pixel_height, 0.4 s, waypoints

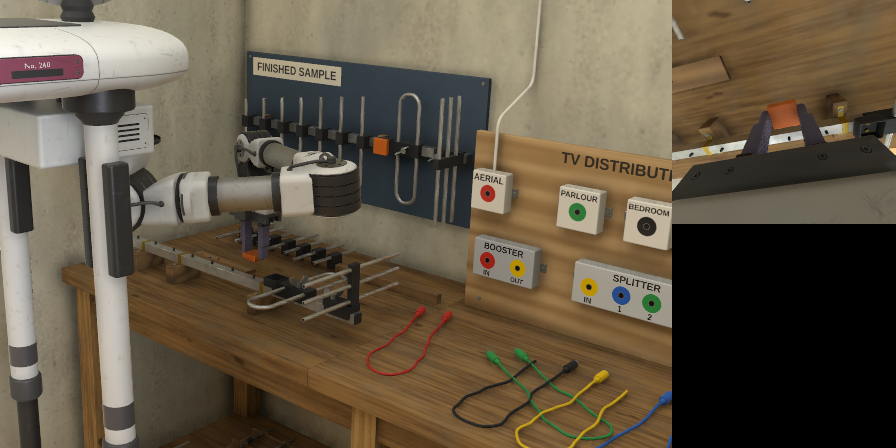R -156 574 1799, 0 100 1, 76 1 -65, 37. Base. Camera 665, 1 27 96, 100 -3 0

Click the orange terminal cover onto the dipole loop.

R270254112499499500463 B500500500
